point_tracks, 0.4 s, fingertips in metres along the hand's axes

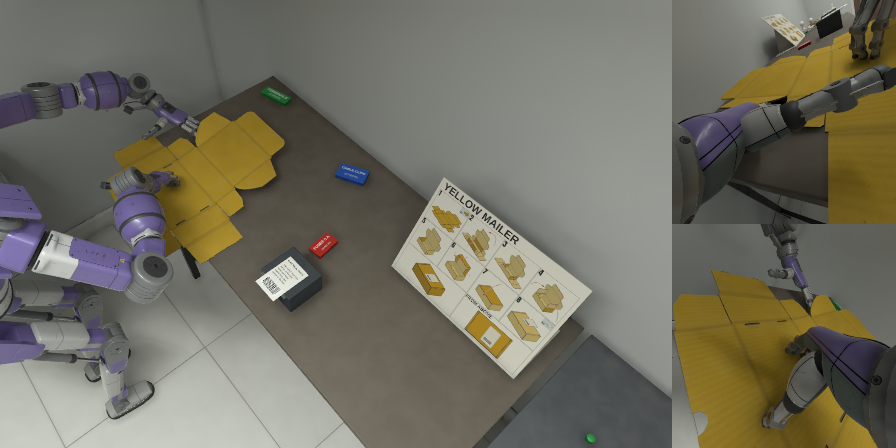R -529 -76 1552, -1 59 81, 24 -78 57, 96, tips 15 -8 123, 21 106 123, 4 112 121, -13 113 119. L -521 -283 1749, 14 70 70, -94 -13 31, 96, tips 122 -2 32, 25 -141 100, 4 -152 104, -18 -145 97. Base. Camera 2026, 0 -59 -81
0: (148.9, 171.4, 1.455)
1: (151.3, 212.7, 1.518)
2: (168.1, 183.8, 1.585)
3 thumb: (0.015, -0.008, 0.123)
4 index: (0.021, 0.106, 0.123)
5 middle: (0.004, 0.112, 0.121)
6 ring: (-0.013, 0.113, 0.119)
10: (169.5, 109.7, 1.666)
11: (167.9, 138.6, 1.768)
12: (196.8, 141.2, 1.731)
13 thumb: (0.122, -0.002, 0.032)
14 index: (0.025, -0.141, 0.100)
15 middle: (0.004, -0.152, 0.104)
16 ring: (-0.018, -0.145, 0.097)
base: (0.000, 0.000, 0.000)

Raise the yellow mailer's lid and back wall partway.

0: (150.4, 174.2, 1.465)
1: (151.8, 215.8, 1.524)
2: (168.9, 187.8, 1.594)
3 thumb: (0.015, -0.015, 0.121)
4 index: (0.021, 0.110, 0.122)
5 middle: (0.004, 0.111, 0.123)
6 ring: (-0.013, 0.112, 0.119)
10: (168.6, 97.9, 1.621)
11: (168.1, 122.3, 1.737)
12: (193.8, 132.1, 1.693)
13 thumb: (0.122, -0.001, 0.031)
14 index: (0.029, -0.143, 0.097)
15 middle: (0.004, -0.153, 0.102)
16 ring: (-0.018, -0.146, 0.097)
